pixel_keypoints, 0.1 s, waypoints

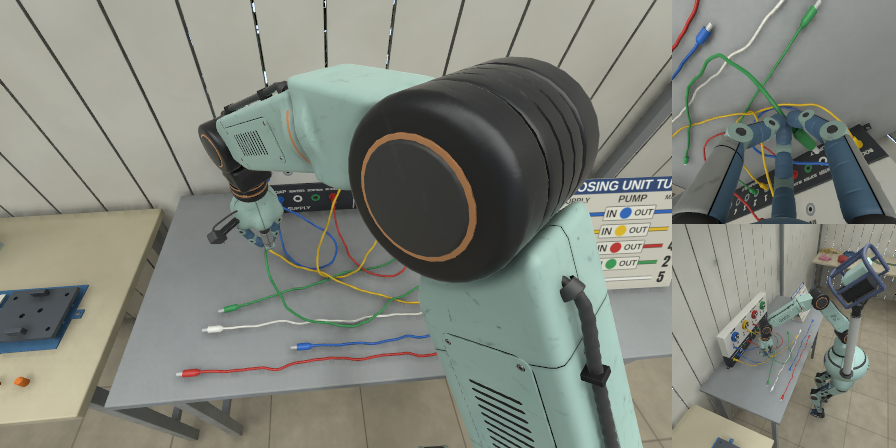R -143 36 627, 0 62 78, -43 -71 56, 0, tips 0 -6 148, 11 6 148, -5 3 148. Base. Head -6 49. Camera 675, 0 -66 -75

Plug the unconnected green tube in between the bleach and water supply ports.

R456453639464512620459499623t500515491i480489488m517490487 B500500500 E496499
